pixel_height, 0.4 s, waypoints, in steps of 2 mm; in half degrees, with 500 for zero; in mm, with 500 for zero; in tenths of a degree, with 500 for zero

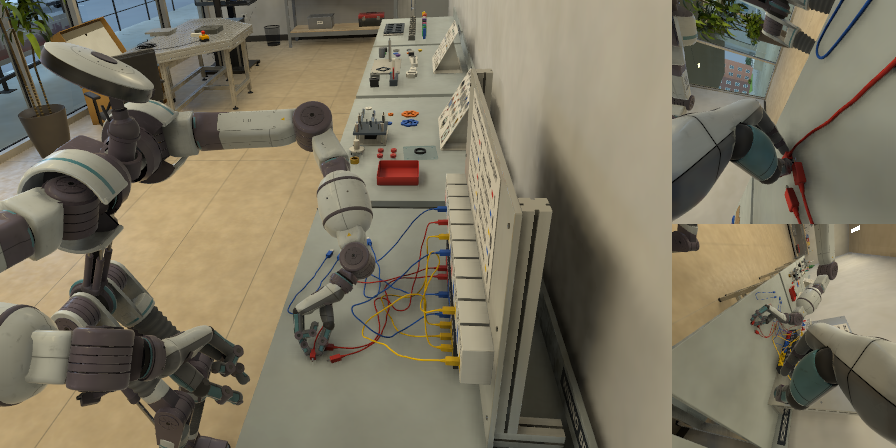R -215 687 651, 64 76 -5, 14 -6 99, 8, tips 21 38 153, 23 79 155, 8 54 93. L -121 961 1023, -5 76 -64, 100 7 1, 0, tips 20 -43 153, 24 -72 155, 9 -54 87. Base. Camera 1830, -3 50 86, 100 6 0

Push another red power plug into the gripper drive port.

R236384571500500500501t500500500i500500500m500500500 L312346436501500500500t503485495i502515495m500500493 B500500500
